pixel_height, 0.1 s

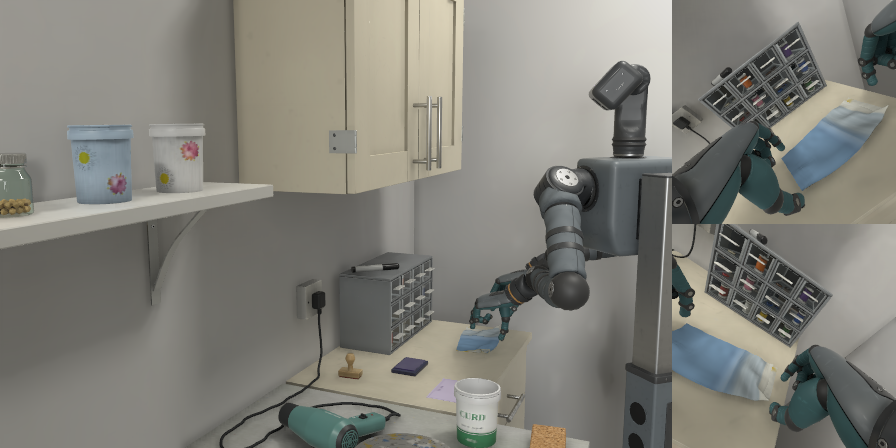R 478 552 1942, -25 97 -3, -88 -22 42, 20, tips 15 22 124, 15 71 125, 6 43 74, -10 40 66, -22 39 60. L 393 555 1758, -14 97 20, 81 23 -54, 46, tips 15 -3 124, 15 -84 125, 7 -43 75, -10 -40 66, -21 -39 60. Camera 621, 0 15 99, 100 1 0

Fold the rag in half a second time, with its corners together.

R502307075495504497499t500500500i500500500m500500500r500500500l500500499 L484326069497518500495t500494500i500500500m500500500r500500500l500500500
